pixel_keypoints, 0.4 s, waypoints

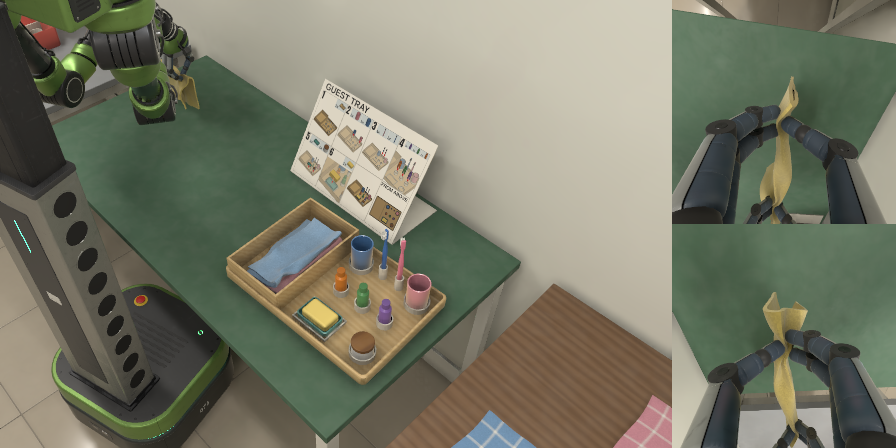R -487 -470 2022, 0 69 72, -70 51 -49, 1, tips 0 -7 142, 12 10 145, -12 12 145. L -608 -556 2104, 0 69 72, 70 -52 50, 0, tips 0 6 142, 12 -12 146, -12 -11 145. Base. Camera 1312, 0 -69 -72

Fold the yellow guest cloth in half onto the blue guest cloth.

R337227498346277497342279499t500509496i500490496m500492497 L306197499317246499312249499t500491496i500510496m500510496 B500500500
